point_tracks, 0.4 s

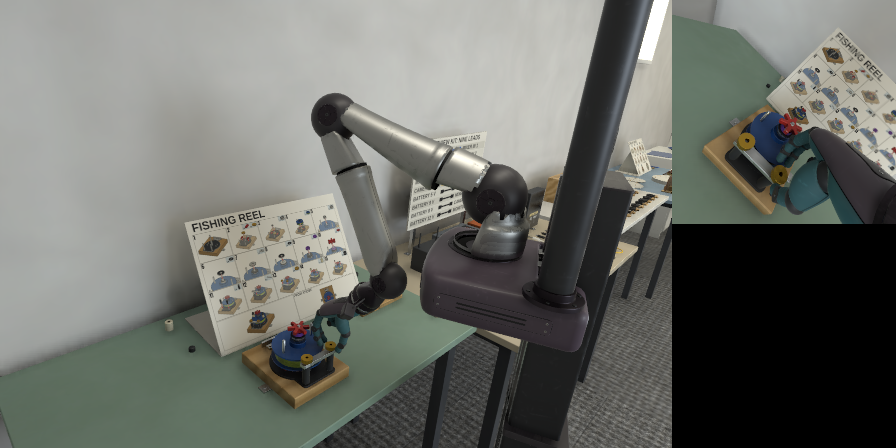R -14 276 1041, -9 92 38, -82 -29 50, 30, tips 15 24 124, 23 69 125, 6 69 125, -10 40 62, -22 40 56. Base. Camera 732, 6 -93 -35
0: (333.8, 298.0, 0.995)
1: (338.0, 347.0, 1.028)
2: (320.5, 338.0, 1.053)
3: (0.015, 0.024, 0.124)
4: (0.023, 0.069, 0.125)
5: (0.006, 0.069, 0.125)
6: (-0.010, 0.040, 0.062)
7: (-0.022, 0.040, 0.056)
base: (0.000, 0.000, 0.000)

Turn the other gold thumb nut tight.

0: (335.0, 296.9, 0.999)
1: (339.9, 341.5, 1.048)
2: (319.5, 343.7, 1.031)
3: (0.014, 0.025, 0.124)
4: (0.023, 0.070, 0.125)
5: (0.006, 0.070, 0.125)
6: (-0.010, 0.040, 0.065)
7: (-0.022, 0.040, 0.059)
